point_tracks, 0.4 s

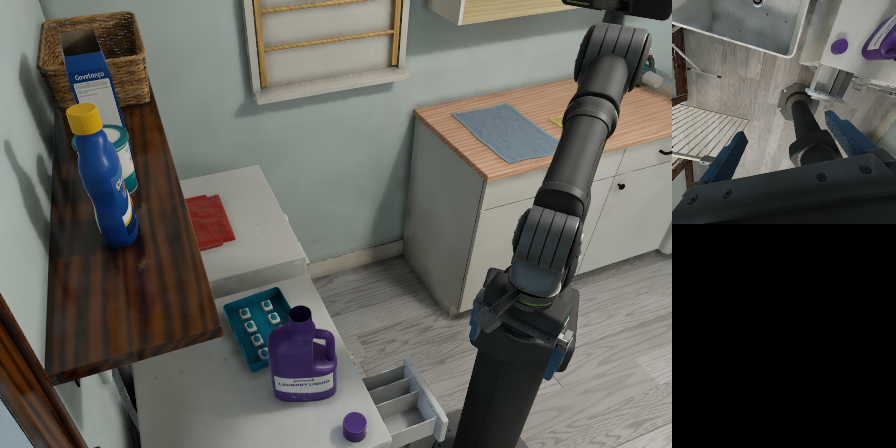R 268 193 816, 0 78 62, -78 -39 49, 110. Camera 1779, 0 -78 -63
0: (527.9, 294.4, 0.741)
1: (552.2, 371.3, 0.784)
2: (471.9, 328.7, 0.848)

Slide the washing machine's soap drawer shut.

0: (486.4, 318.3, 0.827)
1: (497.3, 382.3, 0.876)
2: (451.8, 351.2, 0.926)
